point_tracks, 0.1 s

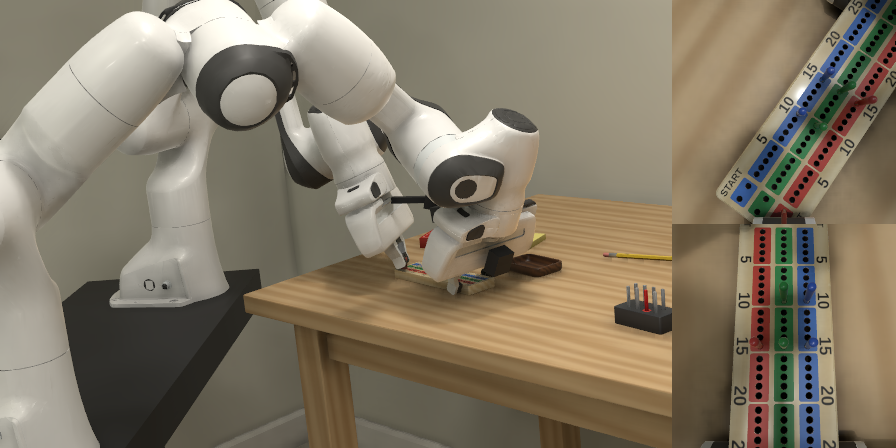R 209 86 1724, -15 82 55, 80 -23 56, 55. L 105 56 1827, 43 90 9, -31 24 -92, 3. Camera 501, -11 -97 -22
0: (488.2, 214.0, 1.658)
1: (452.8, 284.8, 1.703)
2: (488.2, 272.5, 1.745)
10: (368.2, 191.3, 1.816)
11: (397.8, 259.5, 1.817)
12: (401.4, 255.7, 1.838)

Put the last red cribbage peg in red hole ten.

0: (486.9, 221.0, 1.660)
1: (453.6, 290.6, 1.707)
2: (484.3, 279.9, 1.744)
10: (367.7, 188.3, 1.815)
11: (397.7, 256.2, 1.817)
12: (400.9, 252.8, 1.836)
